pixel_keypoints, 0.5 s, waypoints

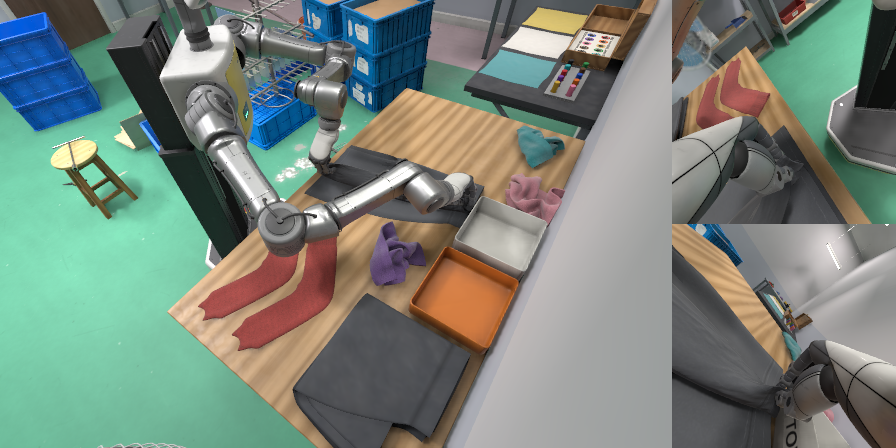R 362 -63 988, 51 49 71, 52 -83 20, 0, tips 19 50 131, 22 65 137, 6 60 136, -11 53 131. L -27 -191 1110, 26 37 89, 53 -83 19, 0, tips 19 -50 132, 18 -65 137, 6 -58 135, -11 -54 132. Base. Camera 1601, -7 -63 -78

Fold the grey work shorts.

R622399495628446492632439494t503525487i499474489m500488494r500500500 L493330490502368490499375488t503474486i503525490m500509495r500500500 B500500500
